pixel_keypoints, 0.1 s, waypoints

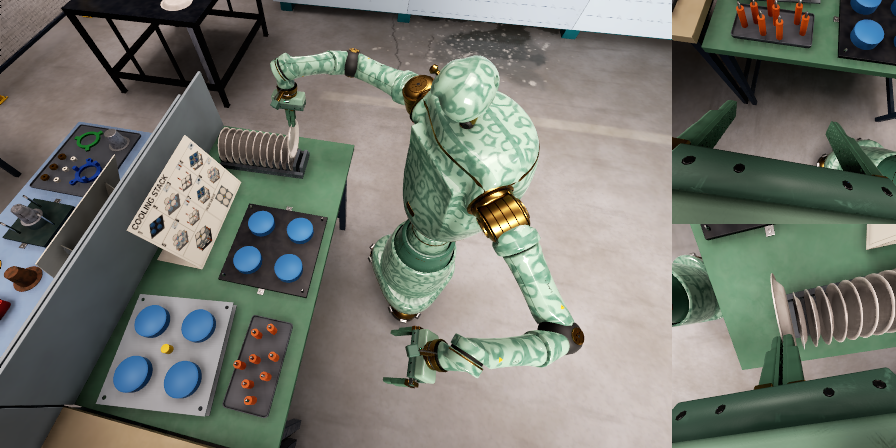R -166 -380 1188, 0 56 83, -99 -14 10, 1. L 147 342 822, -62 31 72, 26 -79 56, 110. Base. Camera 1127, -2 -49 -87

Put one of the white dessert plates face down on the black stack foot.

R450333456449375459447374456 L594694500559658500551734500 B500500500
